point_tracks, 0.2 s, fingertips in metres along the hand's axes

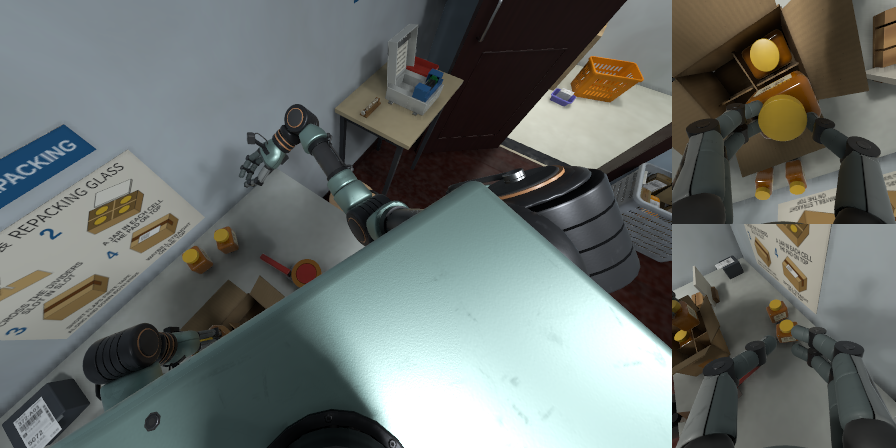R -264 -134 668, -75 56 36, -35 -79 49, 16, tips 0 -17 145, 12 16 147, -12 16 147. L -340 312 573, 1 45 90, -92 35 -17, 43, tips 0 30 145, 12 -30 146, -12 -30 146. Base. Camera 860, 0 -44 -90
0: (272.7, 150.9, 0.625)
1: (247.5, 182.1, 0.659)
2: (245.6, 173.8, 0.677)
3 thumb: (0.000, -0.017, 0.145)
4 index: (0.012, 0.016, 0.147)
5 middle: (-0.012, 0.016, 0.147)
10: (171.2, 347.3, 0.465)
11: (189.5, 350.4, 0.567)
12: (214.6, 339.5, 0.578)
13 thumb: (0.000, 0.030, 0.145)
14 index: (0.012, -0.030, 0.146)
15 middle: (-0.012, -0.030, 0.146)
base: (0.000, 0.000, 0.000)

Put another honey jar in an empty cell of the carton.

0: (272.8, 150.8, 0.624)
1: (247.6, 182.1, 0.659)
2: (245.7, 173.7, 0.676)
10: (179.8, 346.6, 0.491)
11: (198.7, 348.4, 0.594)
12: (216.9, 340.5, 0.602)
13 thumb: (0.000, 0.006, 0.137)
14 index: (0.012, -0.011, 0.141)
15 middle: (-0.012, -0.011, 0.141)
